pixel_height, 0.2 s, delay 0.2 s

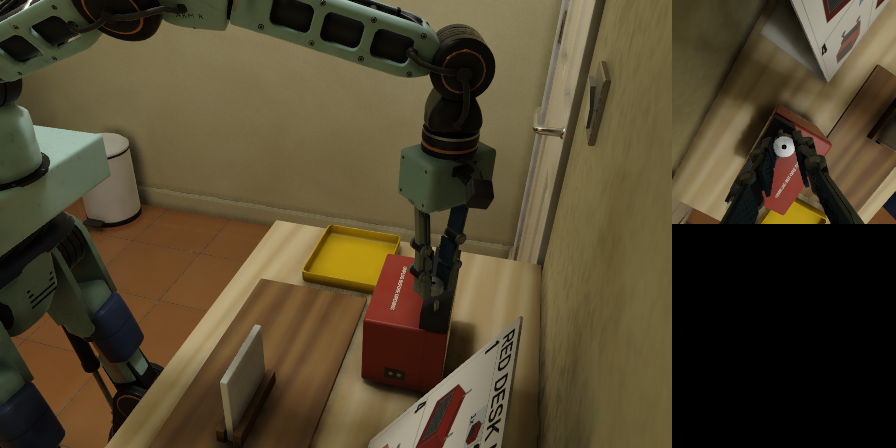R 129 463 614, 0 100 0, -87 0 -50, 24. Base. Camera 660, 0 53 85, 100 0 0

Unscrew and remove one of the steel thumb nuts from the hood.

R405270195500583500492 B500500500
